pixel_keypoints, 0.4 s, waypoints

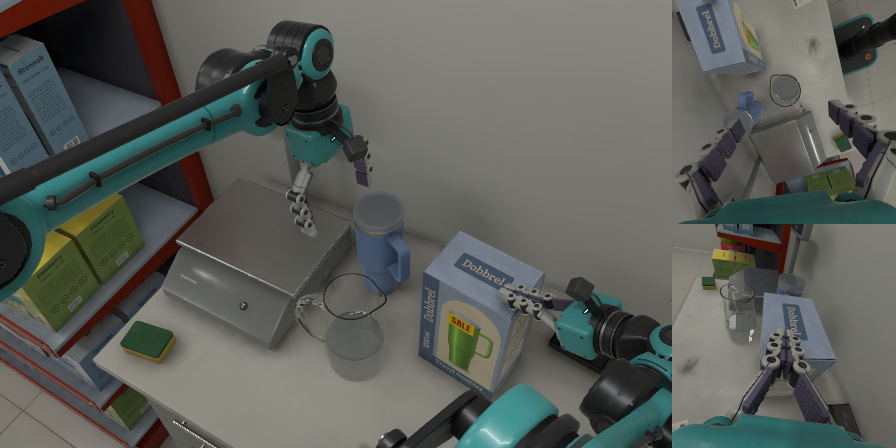R 274 111 933, -56 -20 80, 76 -51 40, 0. L 4 -24 898, 19 73 66, -63 60 -49, 116. Camera 1073, -7 -68 -73

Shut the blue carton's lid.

R746639490672607491681596491 L486377500
